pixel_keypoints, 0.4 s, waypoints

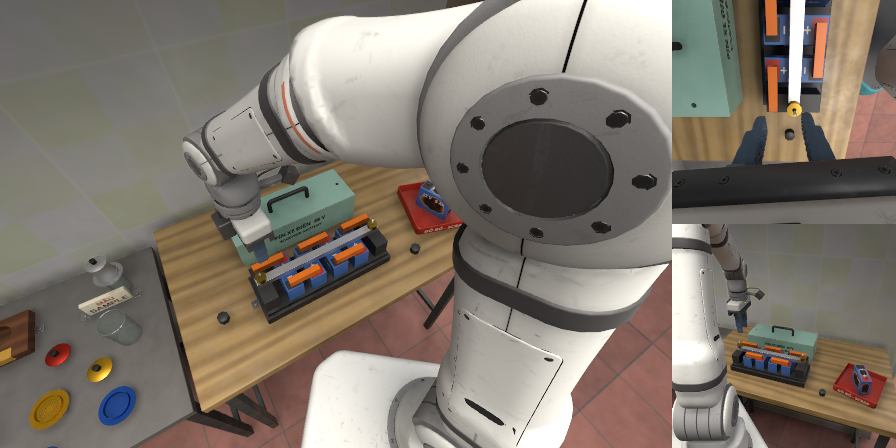R -147 43 574, 0 61 80, 58 65 -49, 36. Base. Head 8 53. Camera 1410, 0 -61 -79

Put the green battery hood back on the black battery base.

R413433546413496521441503558 B500500500 E499500
